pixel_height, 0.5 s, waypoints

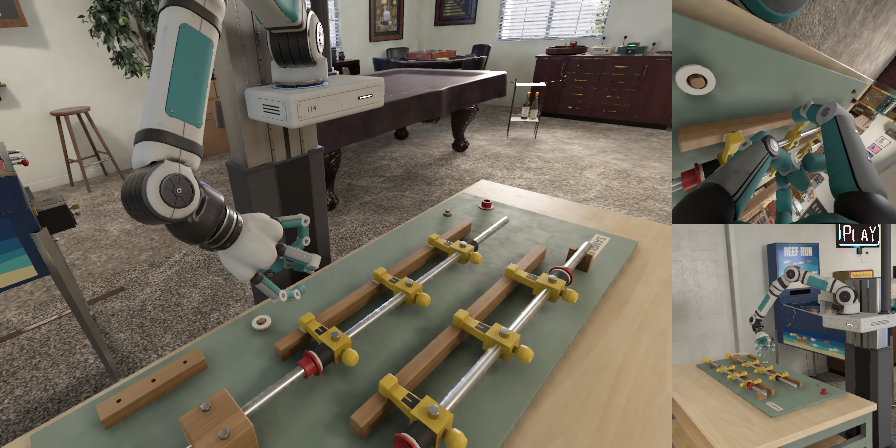R -81 350 495, 54 75 38, 81 -59 1, 39, tips 0 28 100, 27 -9 146, 16 22 109, -16 22 108, -27 -9 147. Base. Camera 452, -3 47 88, 100 6 0

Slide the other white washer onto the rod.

R264295074478522474499t500500500i500500500m500500500r500500500l500500500 B500500500
